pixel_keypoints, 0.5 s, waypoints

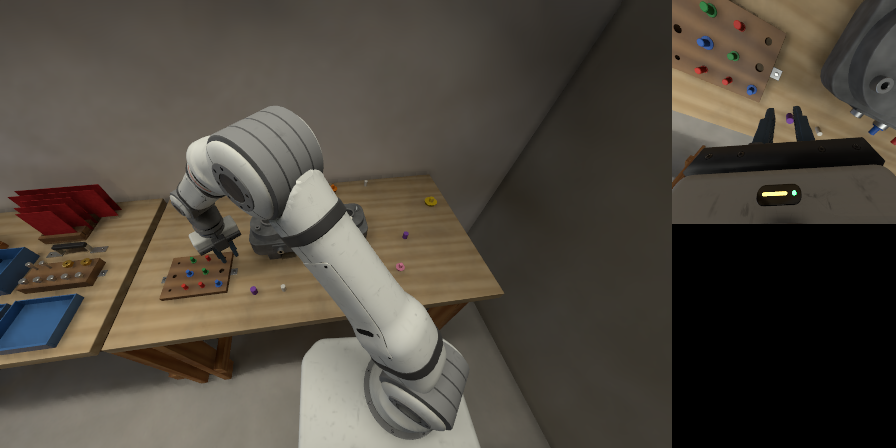R -316 93 705, 3 67 75, 79 -48 40, 26. Base. Head -3 49. Camera 725, 0 -65 -76

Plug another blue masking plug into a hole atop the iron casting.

R359544536370583533385571533 B500500500
